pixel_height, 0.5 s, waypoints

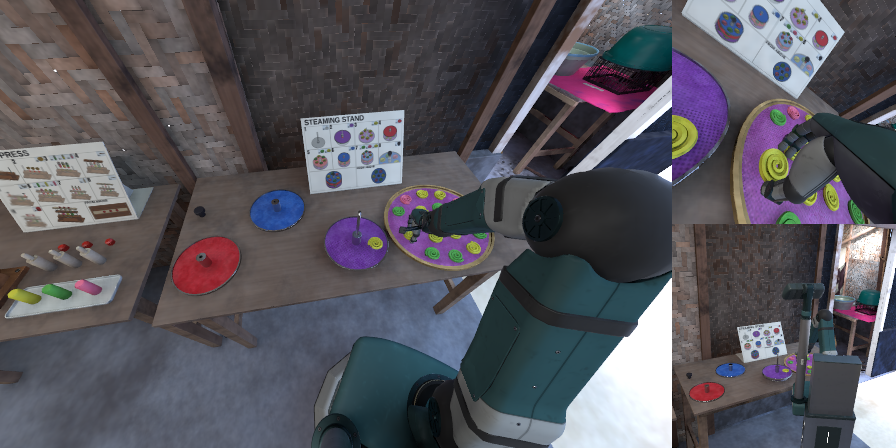R 267 645 453, 0 100 0, 15 0 99, 49, tips 15 14 124, 21 78 126, 4 77 126. Base. Head 24 53. Camera 709, 0 80 60, 100 0 0

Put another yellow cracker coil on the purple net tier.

R379222078500475500485t500511498i500493499m500497499 B500500500
